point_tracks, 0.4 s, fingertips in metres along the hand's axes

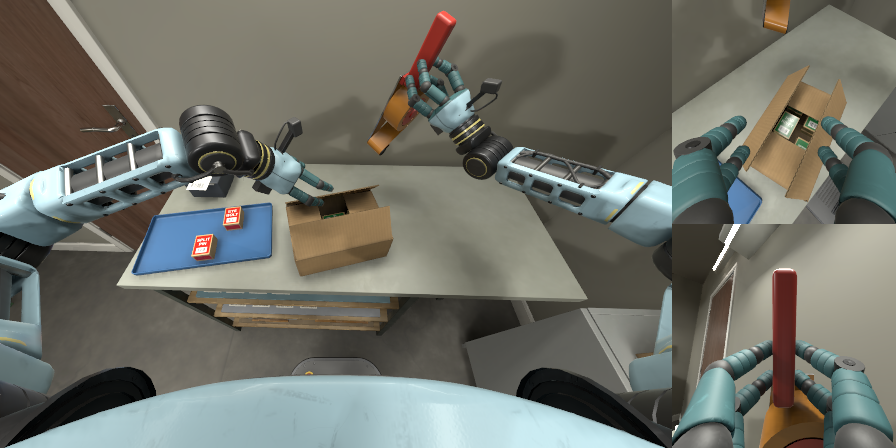R 173 -308 455, -62 -79 -3, 73 -59 34, 15, tips 19 -15 130, 19 16 130, -19 15 131, -19 -16 131. L -59 -89 490, 47 8 88, 68 60 -42, 77, tips 19 46 131, 19 -47 131, -19 -47 132, -19 47 132. Base. Head 0 55. Camera 616, 0 -57 -82
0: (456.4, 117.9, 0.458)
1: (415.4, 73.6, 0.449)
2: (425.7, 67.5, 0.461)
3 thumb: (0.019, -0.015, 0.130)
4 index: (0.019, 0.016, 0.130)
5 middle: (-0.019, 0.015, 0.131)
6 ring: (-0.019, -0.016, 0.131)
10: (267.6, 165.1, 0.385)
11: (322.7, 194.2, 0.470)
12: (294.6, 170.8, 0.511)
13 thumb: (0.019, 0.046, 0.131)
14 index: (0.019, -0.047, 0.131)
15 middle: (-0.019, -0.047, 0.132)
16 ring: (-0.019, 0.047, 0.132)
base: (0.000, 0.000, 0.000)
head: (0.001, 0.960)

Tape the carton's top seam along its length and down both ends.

0: (455.7, 117.4, 0.458)
1: (416.9, 71.6, 0.451)
2: (423.1, 68.0, 0.458)
3 thumb: (0.019, 0.014, 0.113)
4 index: (0.019, -0.027, 0.096)
5 middle: (-0.019, -0.029, 0.096)
6 ring: (-0.019, 0.028, 0.096)
10: (266.8, 165.1, 0.385)
11: (322.2, 194.2, 0.470)
12: (294.0, 170.8, 0.511)
13 thumb: (0.019, 0.047, 0.131)
16 ring: (-0.019, 0.047, 0.131)
base: (0.001, 0.116, -0.221)
